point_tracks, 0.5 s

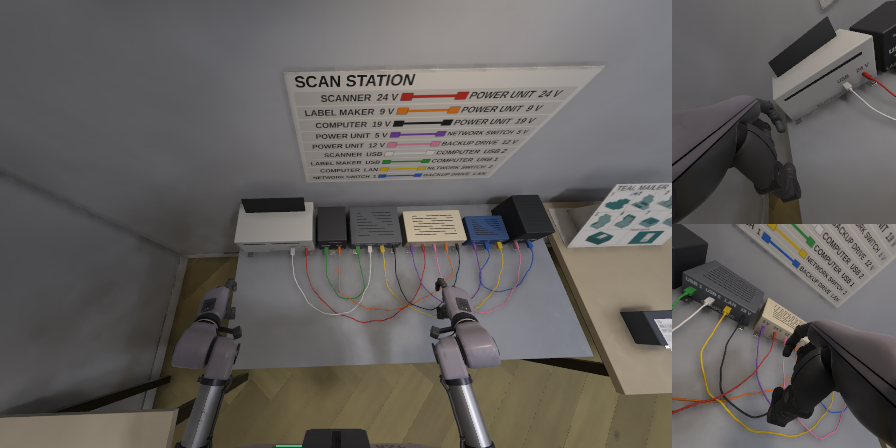R 334 245 731, 2 31 95, 19 -93 30, 30, tips 16 16 108, 24 77 110, 5 44 74, -11 40 66, -27 38 59. L -334 246 731, -1 31 95, 20 93 -30, 29, tips 16 -16 109, 24 -77 109, 5 -44 74, -11 -40 66, -27 -38 59. Base. Head 0 66. Camera 934, 0 -41 -91
0: (455.4, 298.3, 0.617)
1: (437.0, 306.0, 0.723)
2: (437.8, 290.3, 0.738)
3: (0.016, 0.016, 0.108)
4: (0.024, 0.077, 0.110)
5: (0.005, 0.044, 0.074)
6: (-0.011, 0.040, 0.066)
7: (-0.027, 0.038, 0.059)
10: (214.5, 298.7, 0.617)
11: (233.2, 306.2, 0.723)
12: (232.3, 290.6, 0.738)
13: (0.016, -0.016, 0.109)
14: (0.024, -0.077, 0.109)
15: (0.005, -0.044, 0.074)
16: (-0.011, -0.040, 0.066)
17: (-0.027, -0.038, 0.059)
base: (0.000, 0.000, 0.000)
head: (-0.002, 1.152)

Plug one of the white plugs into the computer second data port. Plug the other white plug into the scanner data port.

done
